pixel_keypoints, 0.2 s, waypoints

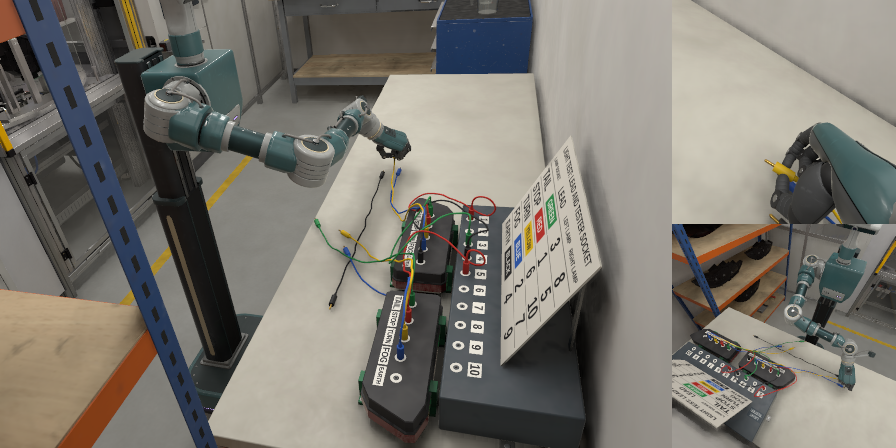R 182 -201 1619, 12 64 76, 99 -10 -7, 1, tips 18 35 105, 18 57 107, 6 45 62, -10 44 55, -22 42 50. Base. Camera 788, -10 -83 -55

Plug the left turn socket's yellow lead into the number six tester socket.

R544357432548411428552409429t502512494i503488492m500500501r500500500l501499500 B500500500
